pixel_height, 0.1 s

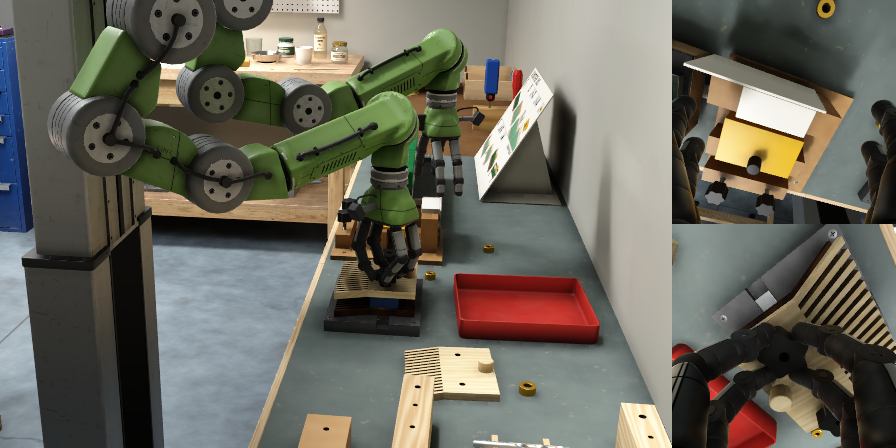R 88 533 1327, 0 100 1, -75 0 66, 11, tips 19 -13 145, 18 14 145, -18 11 145, -18 -12 145. L 210 476 1689, 0 100 0, 20 0 -98, 126, tips 18 74 147, 18 -74 147, -18 -74 147, -18 74 147. Base. Camera 620, 0 32 95, 100 -1 0

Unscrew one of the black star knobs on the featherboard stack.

R385272087500444500489t499508497i500486494m500490496r500513494 L437178144 B500500500
